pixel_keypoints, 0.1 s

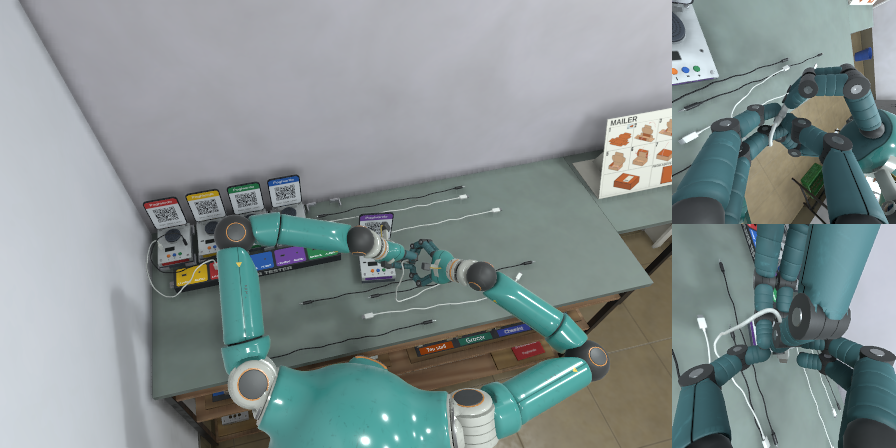R 214 102 1344, -61 -11 78, 10 -99 -6, 25, tips 0 -22 130, 12 21 131, -12 20 131. L 206 107 1324, 63 28 72, 77 -18 -61, 0, tips 0 5 144, 12 -11 147, -12 -1 145. Base. Camera 1388, -1 -59 -80

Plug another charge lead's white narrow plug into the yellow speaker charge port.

R607564500573566500574538500t500500500i500500500m500500500 L548540500577554498568556502t500488494i500513495m500506497 B502468500
